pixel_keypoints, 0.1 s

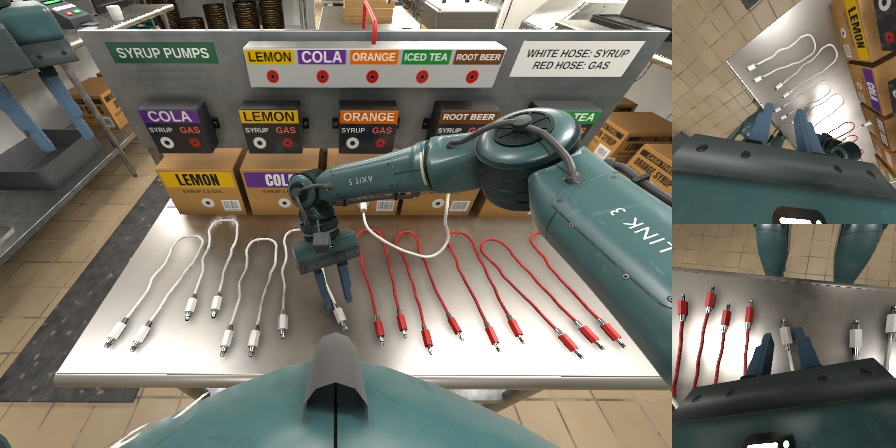R 2 138 511, 22 95 20, -93 26 -25, 30. L -332 -110 334, 0 69 72, 71 -51 49, 30. Base. Head 0 46. Camera 520, 0 -70 -72

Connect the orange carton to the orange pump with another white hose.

R487532536513613533489626534 L139180501 B500500500 E500500
